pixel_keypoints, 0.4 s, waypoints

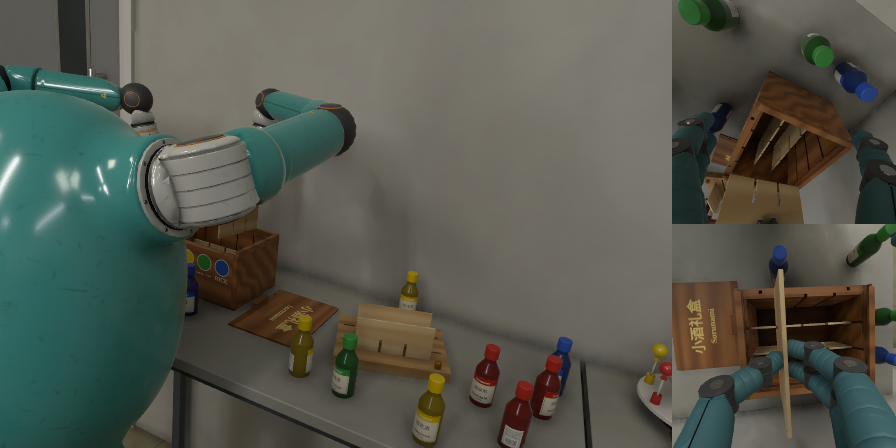R -222 -56 1144, -31 95 10, -88 -32 35, 0, tips 0 -8 145, 12 8 146, -12 8 146. L -417 -62 1164, 16 95 28, 0 -28 96, 126, tips 0 75 145, 12 -74 147, -12 -74 147. Base. Camera 541, 12 -95 -29

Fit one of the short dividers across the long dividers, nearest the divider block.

R421402504409475505402471505t500516491i500487495m500487494 L314387500 B499500500
